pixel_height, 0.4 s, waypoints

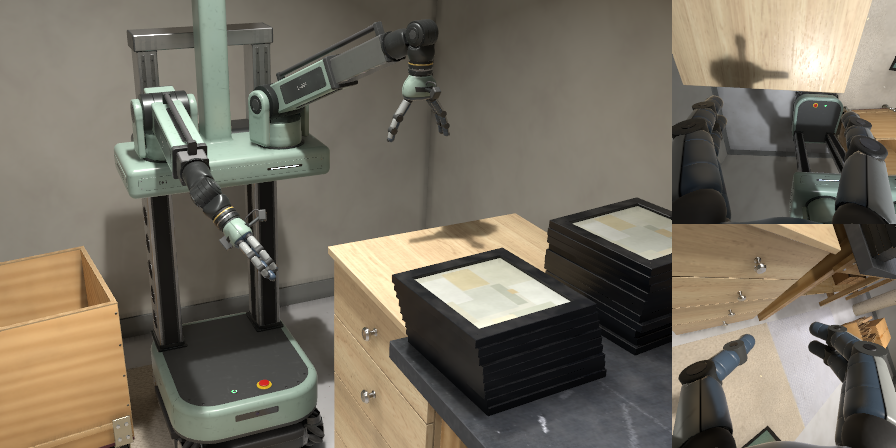R -155 825 1619, 63 62 -47, 1 -61 -79, 60, tips 0 -42 146, 12 36 146, -12 36 146. L 204 568 1876, 0 100 -1, -92 0 -39, 126, tips 0 75 145, 12 -74 147, -12 -74 147. Camera 1023, 0 40 92, 100 0 0

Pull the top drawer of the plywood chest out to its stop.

R321314089453468498499t500503500i500503500m500503500 L417132455500500500500
